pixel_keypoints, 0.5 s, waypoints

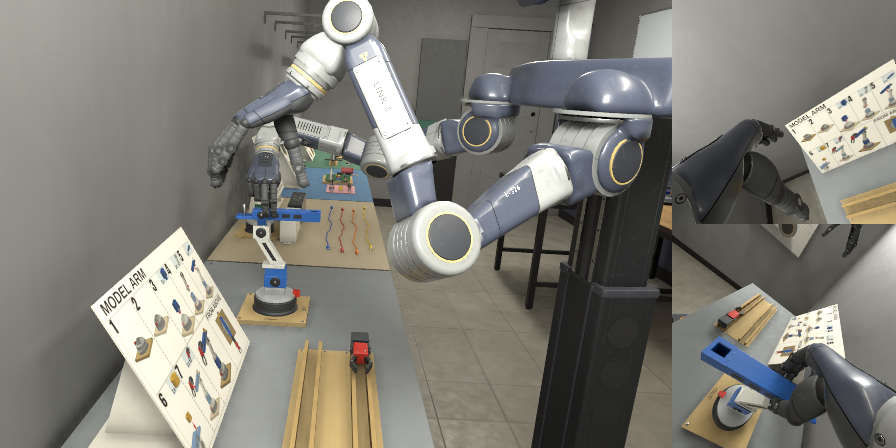R -159 -32 1324, -1 97 24, 0 24 -97, 26, tips 14 25 124, 23 66 125, 6 67 125, -10 43 56, -22 42 51. L -105 -65 757, -5 97 25, 99 2 11, 96, tips 15 12 123, 21 -106 124, 4 -106 125, -13 -107 122, -28 -104 102. Base. Camera 1378, 5 -97 -25

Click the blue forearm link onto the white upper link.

R434402499436473493434477504t502527491i499486496m499487495r500500500l501500501 L426299500466432500383428500 B500500500
